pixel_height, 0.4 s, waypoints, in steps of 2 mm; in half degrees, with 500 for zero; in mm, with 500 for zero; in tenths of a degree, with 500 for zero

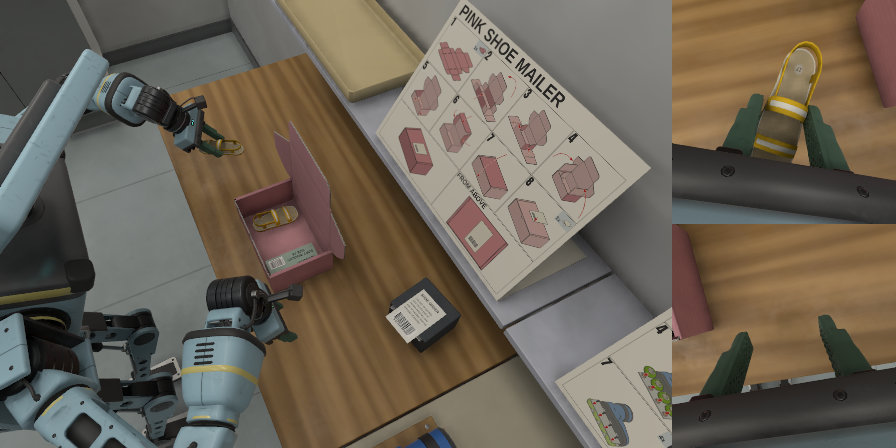R -111 945 377, 31 94 16, 45 1 -89, 64. L -320 964 885, 57 81 12, 2 14 -99, 39. Base. Camera 1905, 0 84 55, 100 0 0

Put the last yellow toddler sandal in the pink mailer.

R283321480 L241174480489474511494 B500500500
